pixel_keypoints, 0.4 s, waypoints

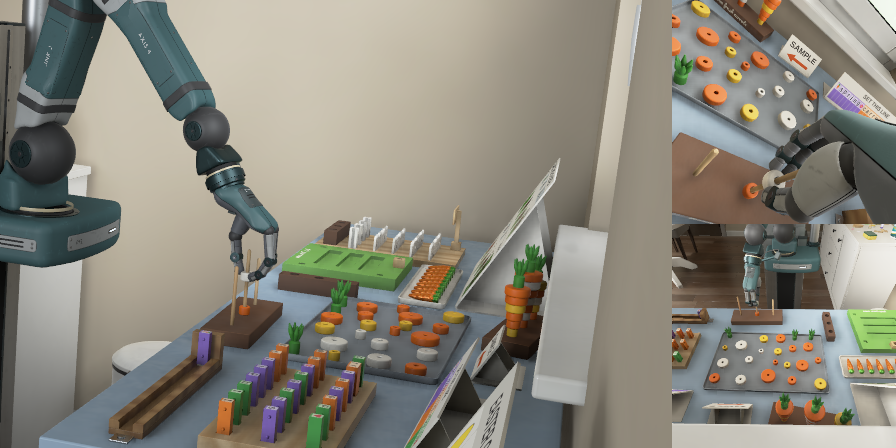R -144 75 1824, -19 96 23, 86 27 -44, 16, tips 15 32 124, 24 63 125, 6 63 124. Base. Camera 515, 10 -98 -18

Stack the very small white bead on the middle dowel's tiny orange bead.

R421497504403599502414605506t501510497i499496499m500495498 B500500500
